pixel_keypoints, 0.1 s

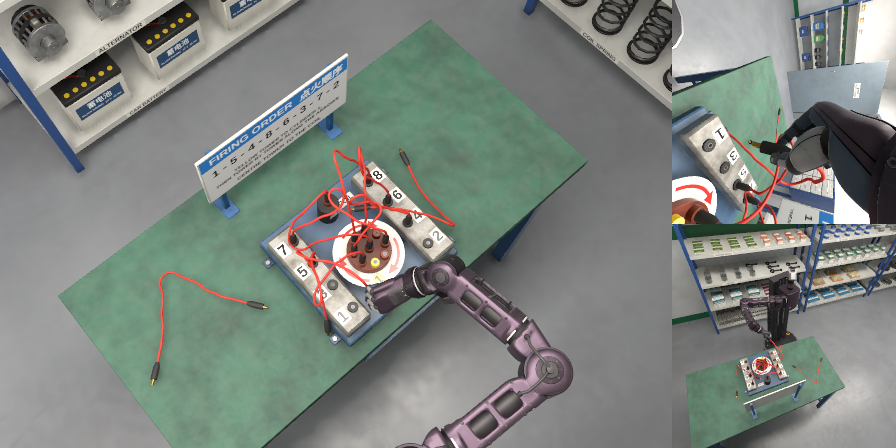R 80 153 1556, -45 -9 89, -70 65 -28, 2, tips 12 30 104, 13 51 106, 5 38 53, -9 36 47, -18 35 43. Base. Camera 1744, 1 -38 -93

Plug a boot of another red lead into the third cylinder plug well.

R552614544523591537519599538t504529485i505471485m500500501r500500500l500500501
